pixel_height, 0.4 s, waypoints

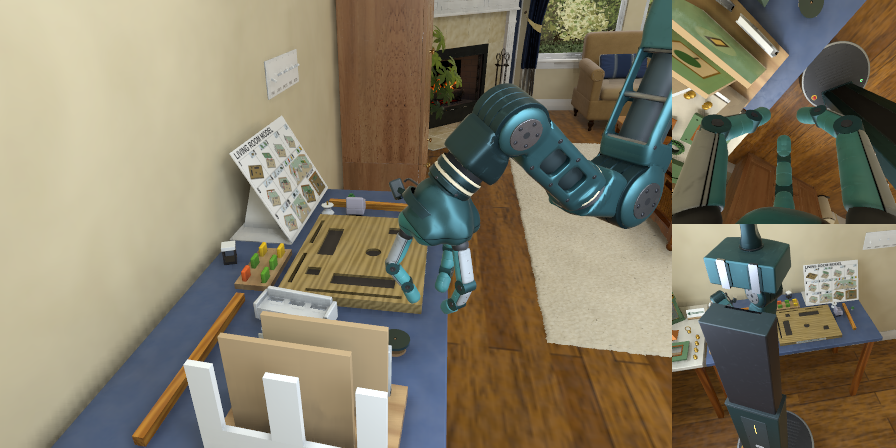R 116 367 521, 0 100 1, 100 0 -3, 37, tips 0 -27 152, 23 13 153, -23 13 153. Base. Camera 631, -2 44 90, 100 5 0

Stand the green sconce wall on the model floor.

R430292262500500499500t500500500i500500500m500500500 B601506573
